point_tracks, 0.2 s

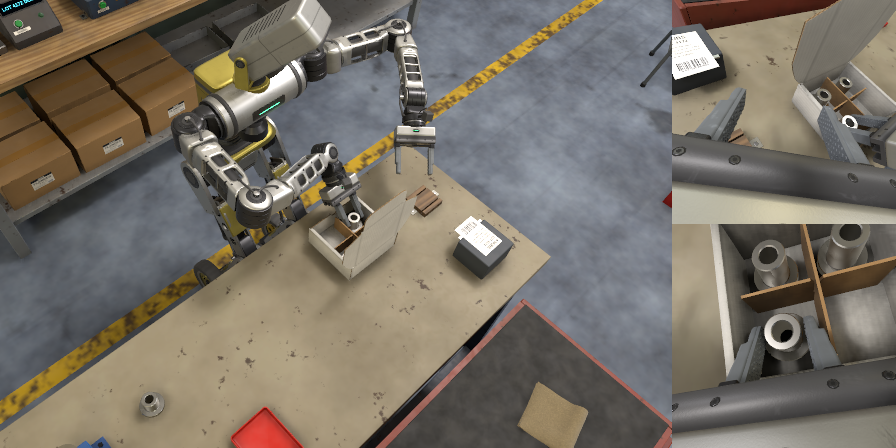R 49 -17 1707, 39 84 38, -73 53 -43, 42. L 219 -151 1658, -2 99 -13, -100 -3 -7, 78. Base. Camera 1429, 8 -57 -82
0: (335.9, 180.9, 1.661)
1: (359.5, 211.4, 1.720)
2: (344.2, 222.7, 1.694)
10: (413.4, 127.5, 1.674)
11: (395.9, 168.4, 1.655)
12: (430.5, 169.7, 1.662)
base: (0.000, 0.000, 0.000)

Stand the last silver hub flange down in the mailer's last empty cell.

0: (334.9, 173.8, 1.642)
1: (358.9, 204.9, 1.701)
2: (343.3, 216.2, 1.674)
10: (413.4, 127.5, 1.673)
11: (395.9, 168.4, 1.654)
12: (430.5, 169.7, 1.662)
